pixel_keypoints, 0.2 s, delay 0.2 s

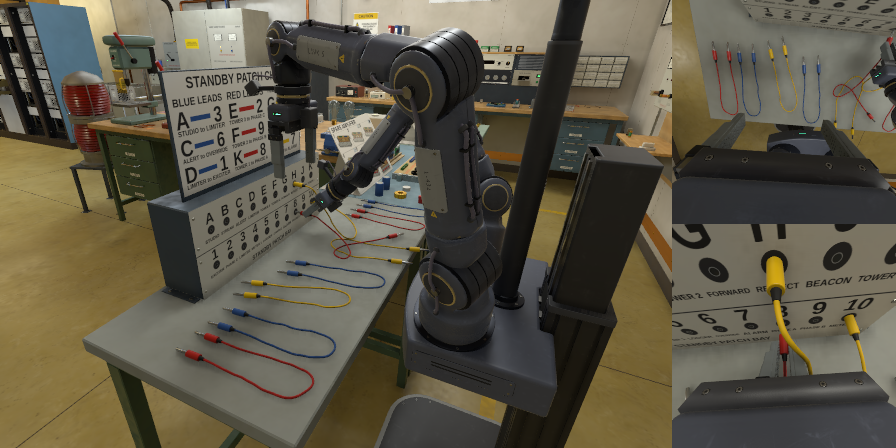R -88 -38 1167, -67 46 58, 44 -38 81, 13. L -82 -123 752, 0 90 43, 44 -38 81, 110. Base. Camera 544, 1 -90 -43

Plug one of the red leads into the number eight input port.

R489449509463479512466476503 L458318499 B500500500
